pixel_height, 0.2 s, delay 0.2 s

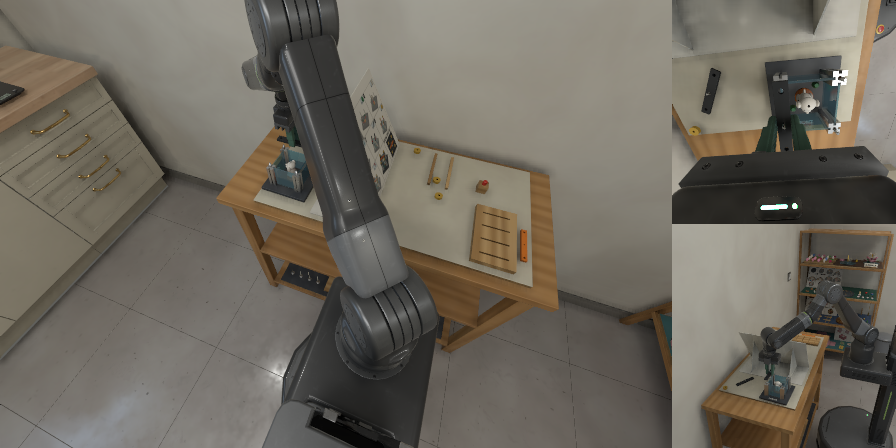R -132 580 721, 0 100 0, -37 0 -93, 19. Base. Camera 728, 0 82 57, 100 0 0

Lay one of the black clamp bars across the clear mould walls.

R293140147500501500481 B500500500
